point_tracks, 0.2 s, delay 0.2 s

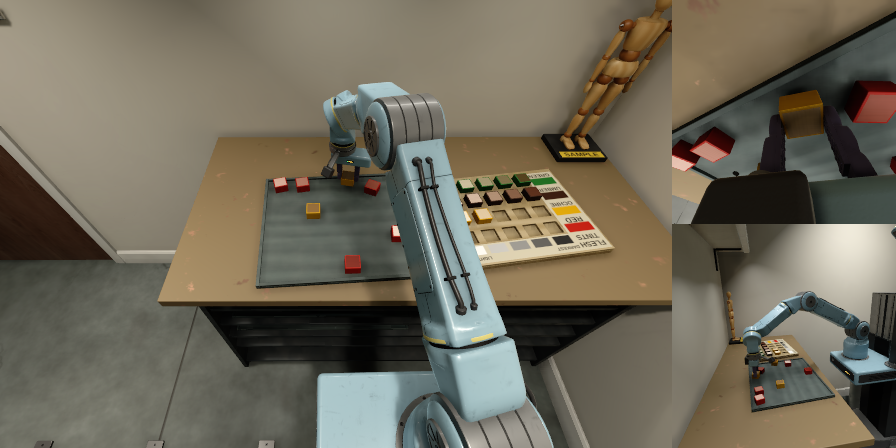R 17 -138 907, 0 63 78, 98 16 -13, 35. Base. Camera 662, 0 -63 -78
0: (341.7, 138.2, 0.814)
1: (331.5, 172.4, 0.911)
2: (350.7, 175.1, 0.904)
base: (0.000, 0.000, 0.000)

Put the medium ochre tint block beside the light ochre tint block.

0: (368.7, 131.1, 0.771)
1: (361.4, 168.7, 0.866)
2: (368.8, 169.4, 0.864)
